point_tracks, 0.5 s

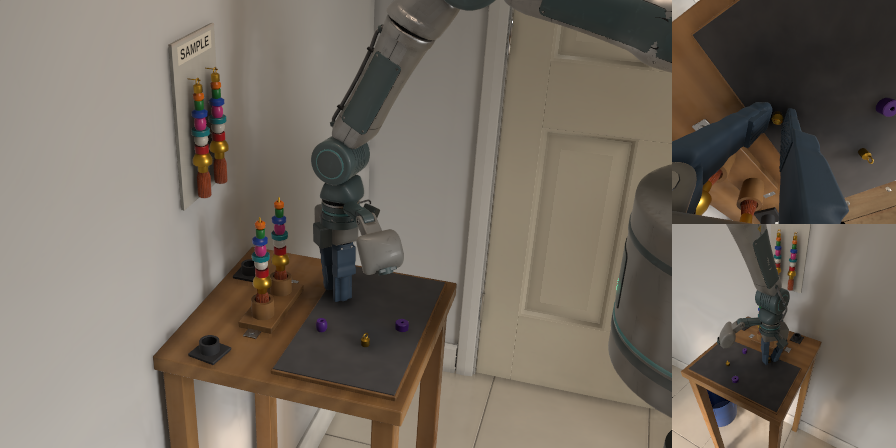R 9 118 1492, 0 91 41, 44 37 -82, 17. Base. Camera 1609, 1 -89 -45
0: (339.9, 228.2, 1.442)
1: (335.3, 286.3, 1.507)
2: (344.8, 295.7, 1.477)
base: (0.000, 0.000, 0.000)

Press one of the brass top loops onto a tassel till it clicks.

0: (340.0, 228.9, 1.443)
1: (336.4, 288.0, 1.505)
2: (343.9, 295.3, 1.481)
